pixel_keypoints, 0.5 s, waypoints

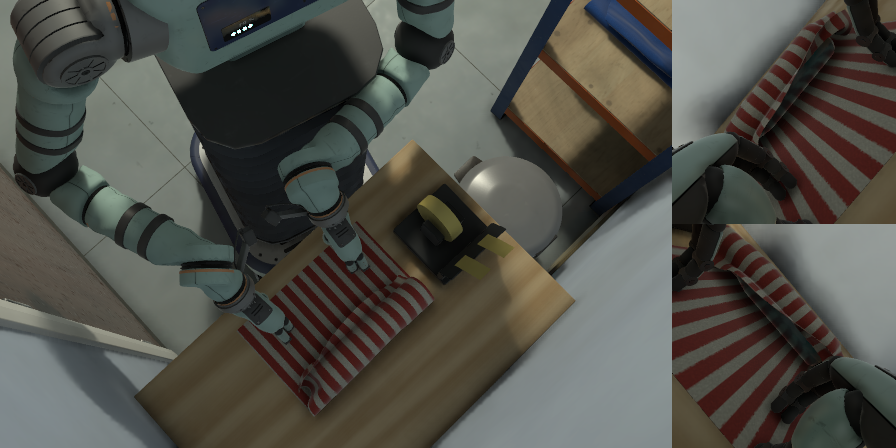R -102 154 1319, 1 22 97, 74 66 -16, 28, tips 12 19 104, 18 59 106, 4 60 106. L 13 49 1342, 1 22 98, -64 -75 18, 28, tips 12 -19 104, 18 -60 105, 3 -59 105. Base. Camera 1335, 0 -21 -98

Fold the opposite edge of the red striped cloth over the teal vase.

R432631503434637501443650505t502518496i499488497m500493498 L509526503504540501513555505t502483496i500512497m500506498 B500500500
